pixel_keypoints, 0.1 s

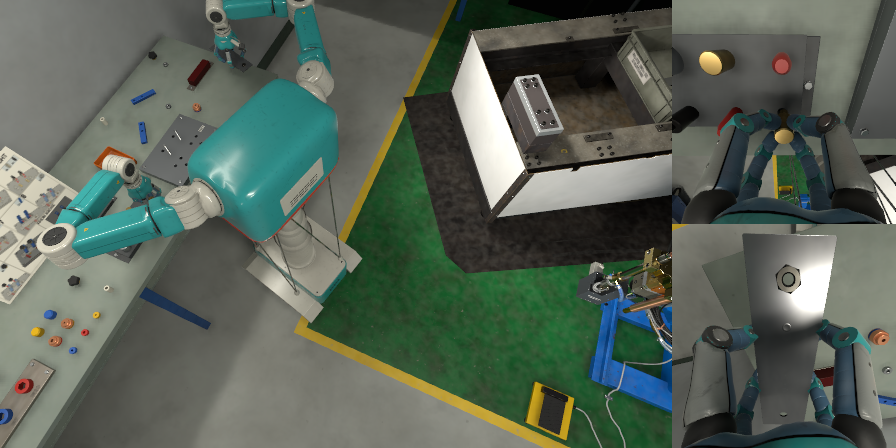R -405 -644 1544, 2 40 92, -99 11 -3, 53, tips 0 -35 123, 34 0 122, 0 32 122, -31 0 123. L -648 -87 1388, 2 39 92, -36 -85 37, 15, tips 0 13 122, 13 0 122, 0 -15 123, -15 0 122. Base. Camera 1298, -1 -40 -92

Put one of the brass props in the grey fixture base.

R388214500404252500389254500t500505499i494497499m503497499r502497500 L297420480314443480315450484t500493497i491500495m500513493r513500493
